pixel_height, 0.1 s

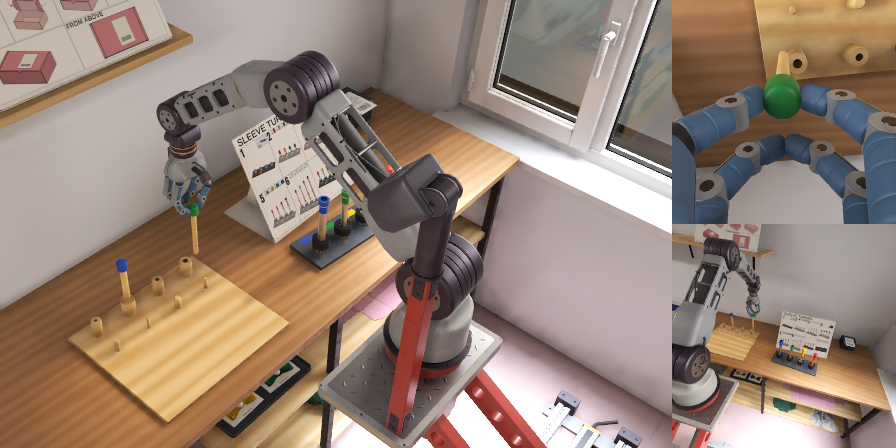R -275 1196 1433, 0 100 0, -70 0 -71, 18, tips 18 -18 146, 18 16 146, -18 6 143, -18 -5 143. Base. Camera 1425, 4 65 76, 100 -6 0

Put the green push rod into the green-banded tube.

R207197246500500500486t500515494i500479490m500488494r500513493 B500500500
